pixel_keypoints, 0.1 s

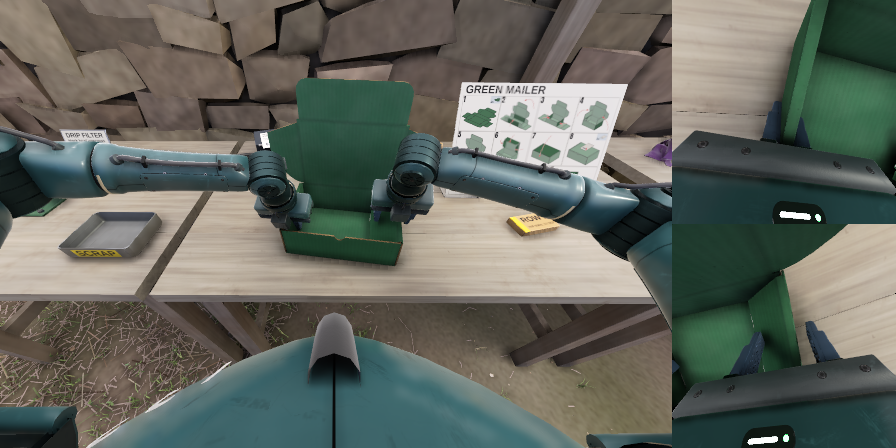R 132 -16 528, 5 38 93, 99 9 -9, 59. L -103 0 563, 6 39 92, 99 10 -10, 9. Base. Head 0 46. Camera 1207, 0 -70 -72

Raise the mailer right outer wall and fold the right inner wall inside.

R566459527542493519568497521 L445464500462499502454498500 B500500500 E499500
